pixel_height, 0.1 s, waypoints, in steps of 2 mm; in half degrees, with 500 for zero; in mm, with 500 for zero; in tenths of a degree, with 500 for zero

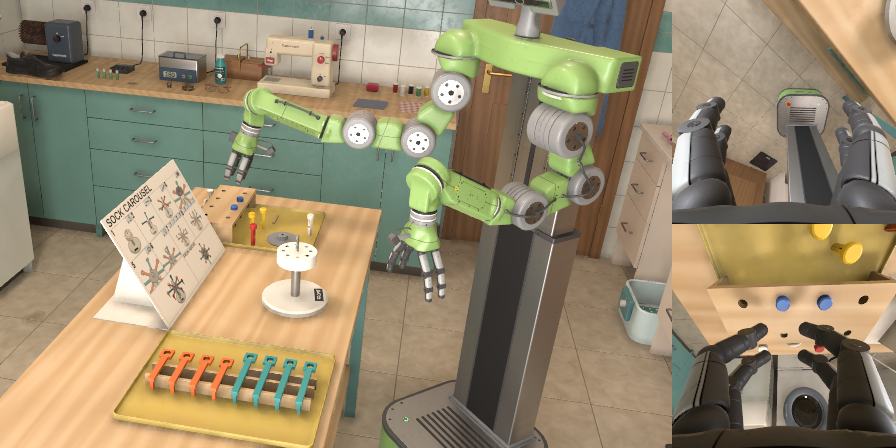R -258 799 1993, -27 96 2, -14 -1 -99, 34, tips 18 -25 146, 18 24 146, -18 24 146, -18 -24 147. L 236 790 1397, 0 100 0, -52 0 86, 126, tips 18 74 147, 18 -74 147, -18 -74 147, -18 74 147. Base. Camera 1809, 3 43 90, 100 -7 0

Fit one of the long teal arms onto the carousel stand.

R235174507500499499501i500500500m500500500r500500500 L414278511500500500500 B500500500
